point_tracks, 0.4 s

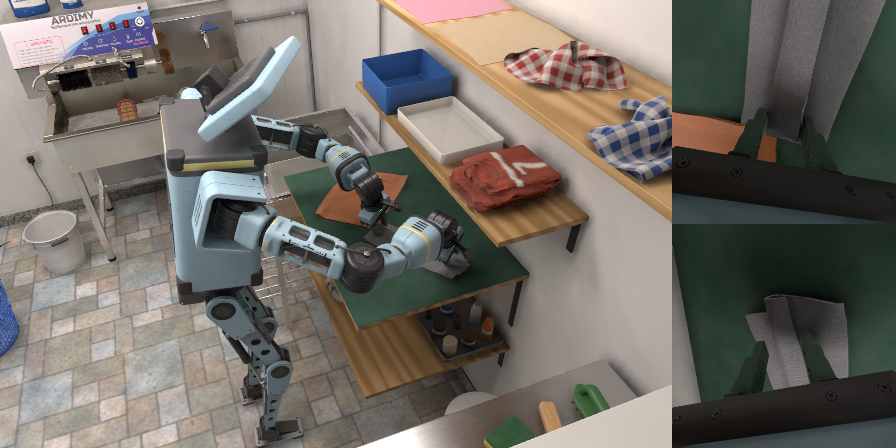R 354 102 1689, 30 48 83, -53 80 -27, 39. L 145 13 1813, 22 60 77, -57 72 -39, 39. Base. Camera 2092, -5 -77 -64
0: (445.2, 238.4, 1.590)
1: (455.1, 248.4, 1.697)
2: (446.1, 264.1, 1.681)
10: (372.7, 203.9, 1.721)
11: (374.1, 233.3, 1.802)
12: (383.8, 220.4, 1.825)
base: (0.000, 0.000, 0.000)

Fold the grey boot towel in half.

0: (445.0, 237.4, 1.588)
1: (455.5, 246.4, 1.696)
2: (445.2, 264.2, 1.678)
10: (372.7, 203.4, 1.720)
11: (373.5, 233.6, 1.799)
12: (384.4, 219.1, 1.825)
